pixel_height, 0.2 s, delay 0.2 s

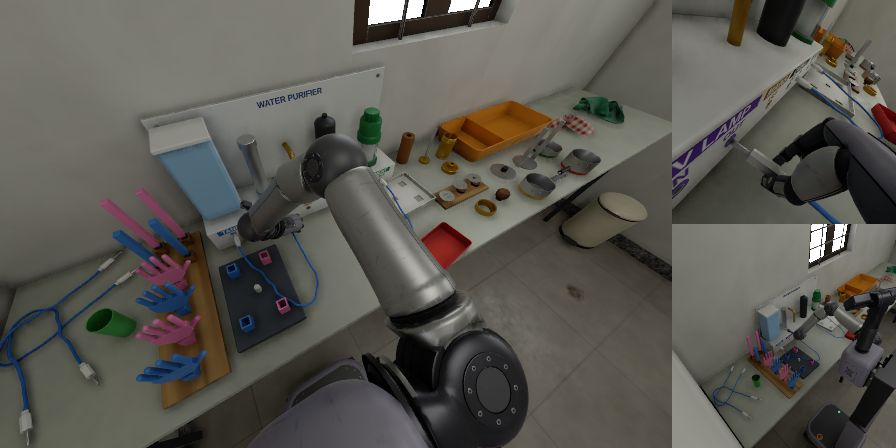R -144 581 421, -17 94 31, 87 0 48, 4, tips 13 27 104, 13 50 106, 6 38 53, -9 36 47. Base. Head -29 53. Camera 623, 0 80 60, 100 0 0

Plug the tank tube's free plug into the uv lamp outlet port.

R290226043500500500496t502509498i501490497m500500500r500499500 B500500500 E499500
